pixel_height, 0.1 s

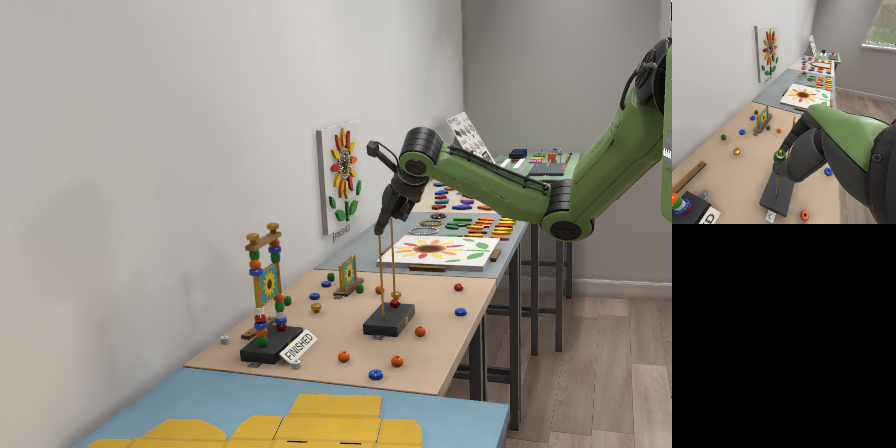R 71 330 1393, -45 88 15, 31 -1 95, 7, tips 16 31 124, 16 59 125, 6 45 63, -10 43 56. Base. Camera 554, -1 22 97, 100 6 0

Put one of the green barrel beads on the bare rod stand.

R381245184501495503493t501514496i502486495m500500500r500500500 B500500500
